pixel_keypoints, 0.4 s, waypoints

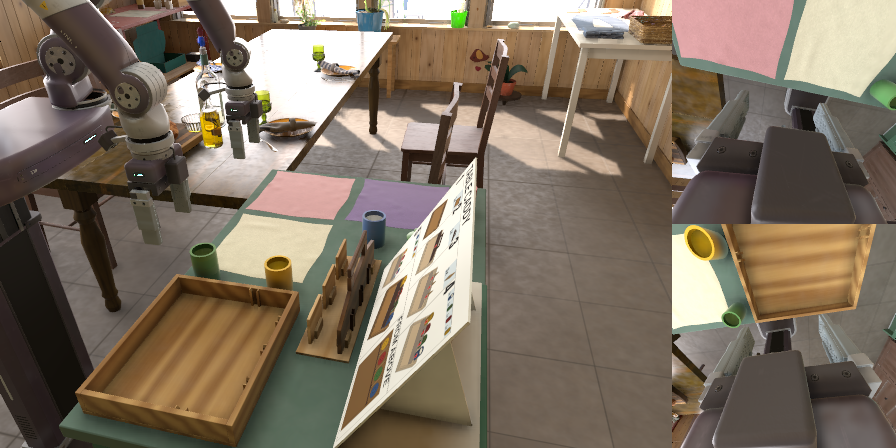R -282 -6 857, 2 85 52, -21 51 -83, 94. L -223 -196 1275, 2 85 52, -21 51 -83, 94. Base. Camera 1538, -2 -85 -52

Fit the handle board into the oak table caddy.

R322395506352469504317519506
